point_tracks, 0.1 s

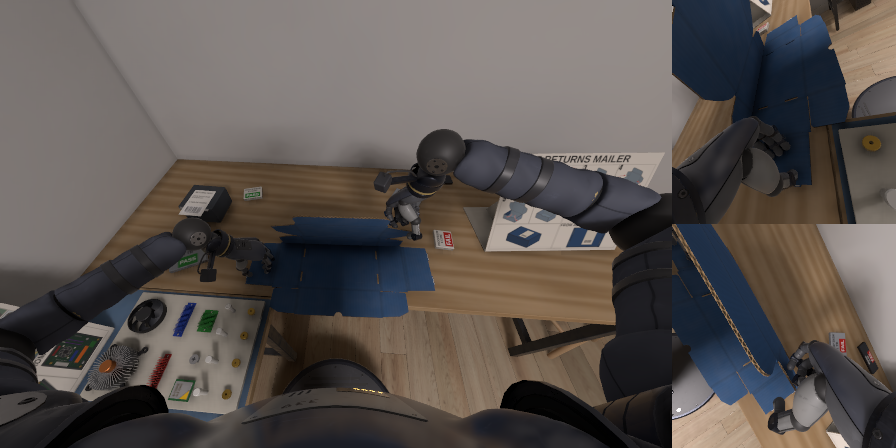R 161 26 539, 19 89 41, -33 -33 88, 28, tips 16 16 107, 16 76 107, 6 43 74, -10 40 66, -22 39 60. L -232 140 662, -9 67 73, -92 24 -33, 30, tips 15 -25 124, 21 -71 126, 4 -69 126, -12 -70 122, -28 -72 109. Base. Head -1 52. Camera 628, 0 -61 -79
0: (398.0, 186.0, 0.490)
1: (408.0, 237.8, 0.517)
2: (396.0, 230.3, 0.560)
3: (0.016, 0.016, 0.107)
4: (0.016, 0.076, 0.107)
5: (0.006, 0.043, 0.074)
6: (-0.010, 0.040, 0.066)
7: (-0.022, 0.039, 0.060)
10: (248.6, 245.9, 0.574)
11: (247.6, 272.8, 0.654)
12: (265.2, 267.6, 0.671)
13: (0.015, -0.025, 0.124)
14: (0.021, -0.071, 0.126)
15: (0.004, -0.069, 0.126)
16: (-0.012, -0.070, 0.122)
17: (-0.028, -0.072, 0.109)
base: (0.000, 0.000, 0.000)
head: (-0.010, 0.911)

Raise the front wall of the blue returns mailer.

0: (396.1, 207.8, 0.482)
1: (411.0, 257.2, 0.512)
2: (396.5, 249.3, 0.553)
4: (0.016, 0.076, 0.108)
5: (0.006, 0.043, 0.075)
6: (-0.010, 0.040, 0.067)
7: (-0.021, 0.039, 0.059)
10: (250.2, 248.4, 0.584)
11: (246.6, 275.6, 0.661)
12: (266.8, 269.9, 0.681)
13: (0.015, -0.024, 0.124)
14: (0.022, -0.078, 0.126)
15: (0.003, -0.078, 0.128)
16: (-0.012, -0.069, 0.122)
